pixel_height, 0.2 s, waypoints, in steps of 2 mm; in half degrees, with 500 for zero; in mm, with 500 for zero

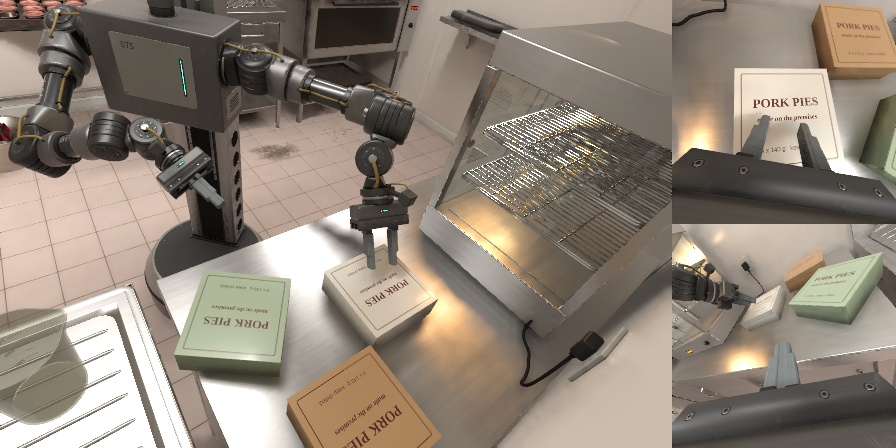R -183 524 589, 80 33 -51, -60 33 -73, 0. L 174 539 477, 20 80 -57, -94 0 -34, 39. Camera 1536, 10 68 72, 99 -14 0

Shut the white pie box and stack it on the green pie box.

R217201505500500500500 L385271498502509500533
